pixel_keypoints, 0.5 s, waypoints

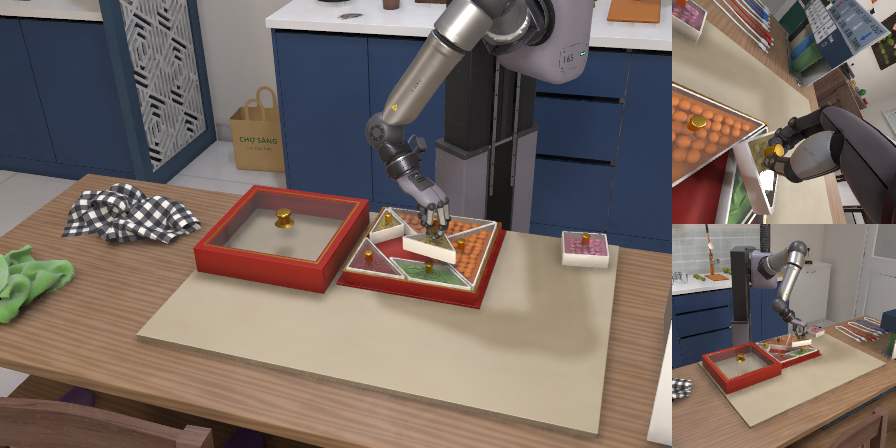R 177 13 1392, 11 89 45, 63 28 -72, 7, tips 12 27 104, 20 47 105, 5 46 105, -8 36 47. Base. Camera 852, -6 -86 -51

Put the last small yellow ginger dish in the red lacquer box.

R575422540575505538585508544t501509497i499496499m500497498r500500500 B500500500
